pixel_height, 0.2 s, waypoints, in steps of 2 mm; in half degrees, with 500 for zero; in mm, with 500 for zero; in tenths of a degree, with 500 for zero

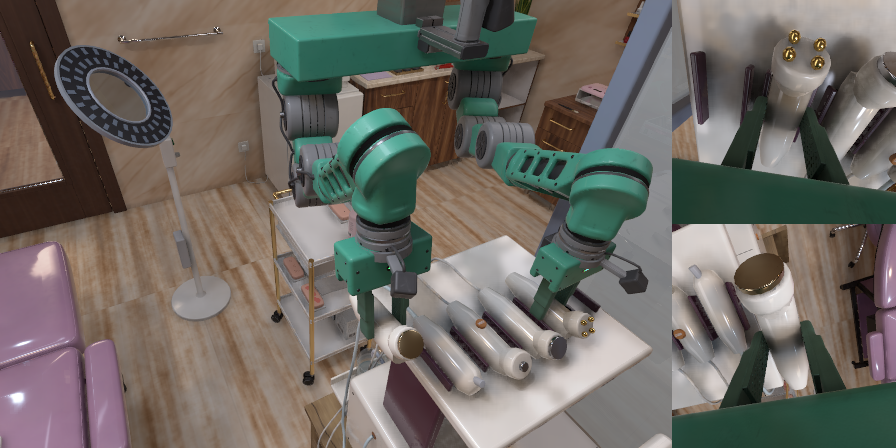R 78 458 357, 8 98 -18, -91 0 -42, 37. L 362 527 454, 0 100 0, -88 0 -47, 38. Base. Camera 1901, 2 62 79, 100 -3 0

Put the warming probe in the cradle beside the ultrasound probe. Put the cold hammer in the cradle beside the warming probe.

R382327722500500500482 L546309687500500500515 B500500500
